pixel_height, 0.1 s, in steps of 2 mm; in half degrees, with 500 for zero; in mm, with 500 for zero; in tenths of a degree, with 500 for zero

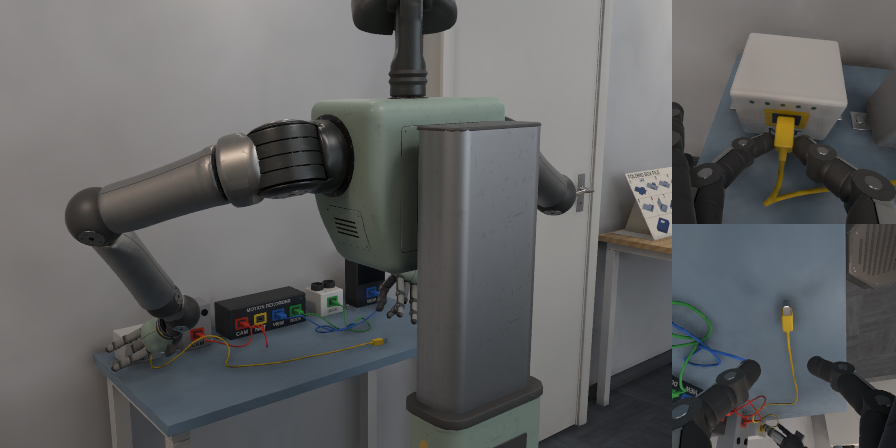R 120 553 1655, -46 87 -20, 39 0 -92, 38, tips 0 -28 145, 23 101 130, 0 27 146, -23 102 130. L -449 600 1518, -51 59 63, 78 1 63, 12, tips 0 16 144, 23 -84 143, 0 -14 148, -23 -83 143. Base. Camera 1423, 0 20 98, 100 1 0

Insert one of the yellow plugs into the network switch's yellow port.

R383323417501501499501t500500500i500502499m500500500r500500500 L148346416500500500499t500500499i500500500m500501499r500499500 B500500500
